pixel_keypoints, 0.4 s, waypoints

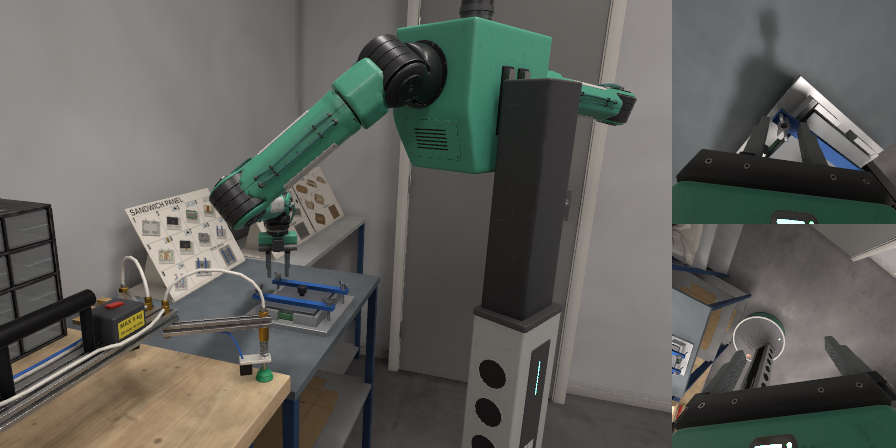R 515 -282 1592, -2 97 23, 93 -6 36, 110. L -172 145 1385, -2 97 23, 98 -3 18, 40. Base. Camera 550, 2 -97 -24

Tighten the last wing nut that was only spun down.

R652322500633376500664376500 L436497471446554481427560463 B500500500
